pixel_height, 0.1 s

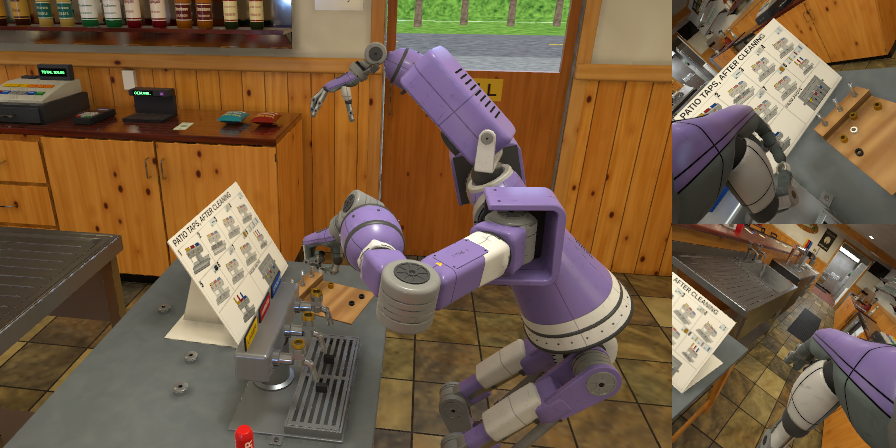R -9 365 1683, -13 99 -6, -99 -12 1, 96, tips 15 -12 123, 21 106 124, 4 106 125, -13 107 122. L -31 609 1126, -8 100 2, 78 7 -62, 4, tips 18 -33 106, 19 -59 108, 7 -44 65, -10 -43 57. Base. Camera 789, 0 40 92, 100 0 0

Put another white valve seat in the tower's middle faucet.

R332115424500500500500t500500500i500500500r500500500 L314278198498528500497t500497498i500503498m500500500r500500500 B500500500
